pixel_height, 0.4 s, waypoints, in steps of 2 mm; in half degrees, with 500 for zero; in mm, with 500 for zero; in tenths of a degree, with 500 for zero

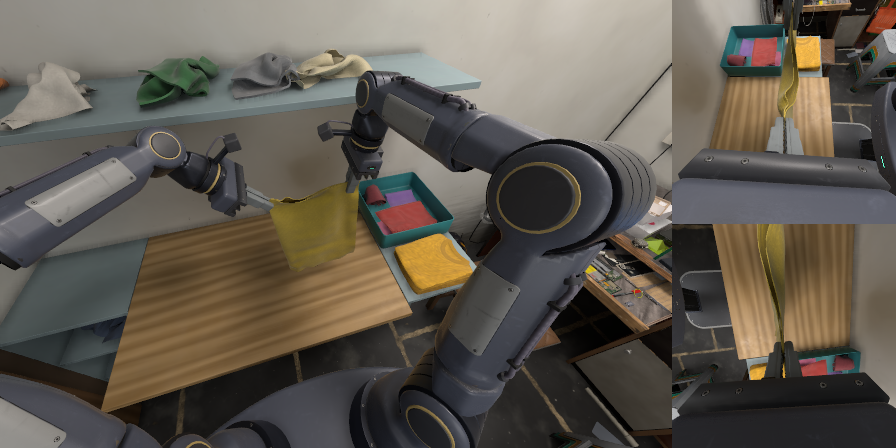R 34 377 475, -20 98 8, -29 -14 95, 3. L -159 381 417, 59 76 29, 28 14 -95, 2. Base. Camera 1570, 0 73 68, 100 0 0

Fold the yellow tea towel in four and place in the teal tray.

R349185597500500500503 L266203595500500500499 B500500500
